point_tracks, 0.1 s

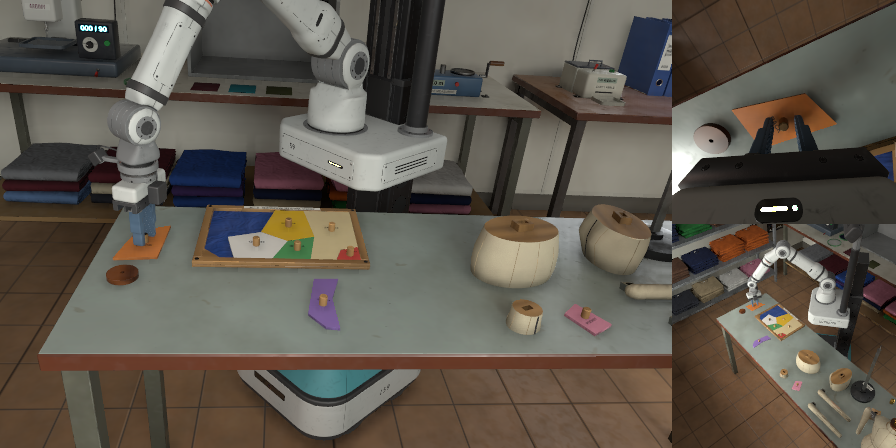R -370 20 1076, -8 89 46, 22 -43 87, 30. Base. Camera 1294, 7 -89 -45
0: (138.3, 176.2, 1.021)
1: (136.7, 239.4, 1.055)
2: (150.1, 227.9, 1.098)
base: (0.000, 0.000, 0.000)

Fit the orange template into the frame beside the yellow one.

0: (137.8, 175.8, 1.022)
1: (140.7, 235.7, 1.067)
2: (146.1, 231.1, 1.085)
